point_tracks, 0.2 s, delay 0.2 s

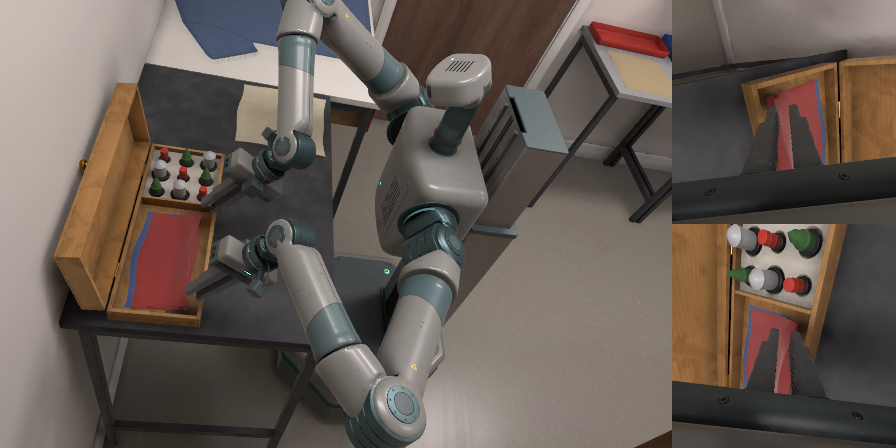R -284 -45 1238, -77 41 49, 63 47 61, 15. L -280 133 1096, -77 41 49, -64 -47 -61, 15. Base. Camera 1054, 23 -61 -76
0: (246.3, 179.4, 1.179)
1: (203.6, 199.2, 1.227)
2: (215.4, 206.8, 1.248)
10: (236.5, 267.3, 1.038)
11: (188.8, 286.0, 1.086)
12: (202.5, 292.8, 1.107)
base: (0.000, 0.000, 0.000)

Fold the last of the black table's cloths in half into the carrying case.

0: (248.7, 177.7, 1.176)
1: (205.8, 197.6, 1.224)
2: (217.6, 205.3, 1.245)
10: (238.9, 265.6, 1.034)
11: (190.9, 284.4, 1.081)
12: (204.6, 291.3, 1.103)
